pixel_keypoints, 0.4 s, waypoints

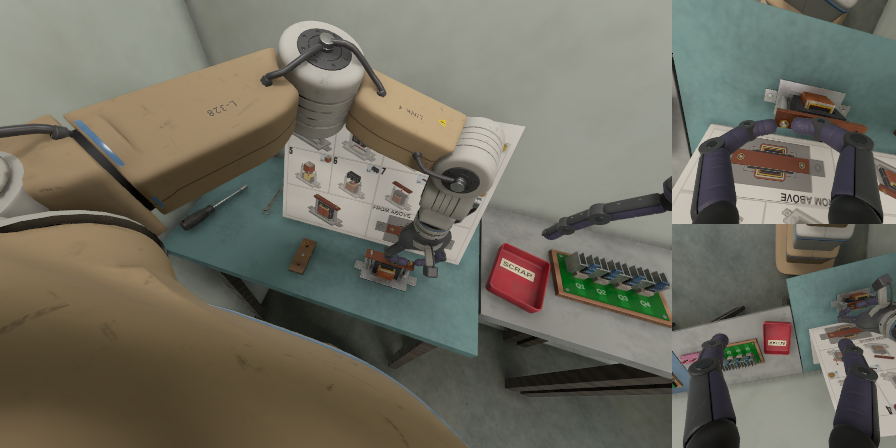R 343 43 300, 0 58 82, -83 -45 32, 126, tips 0 -74 146, 0 74 147. L 166 89 562, 0 58 82, -100 -6 4, 15, tips 0 16 130, 0 -15 130. Base. Head 34 55. Camera 1497, 0 -58 -82

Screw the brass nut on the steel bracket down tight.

R891449501i500500500 L588515501569561494576555509t500493500i500506500 B500500500
